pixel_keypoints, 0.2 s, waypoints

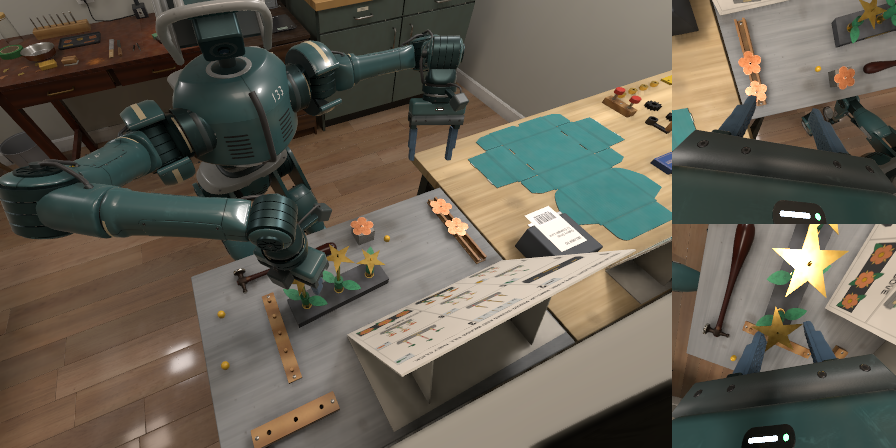R -63 107 607, 10 53 84, 89 33 -31, 53. L 219 -162 750, 2 85 53, -100 0 3, 74. Base. Camera 694, -2 -61 -79

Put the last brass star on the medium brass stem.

R452543508452575504481595509
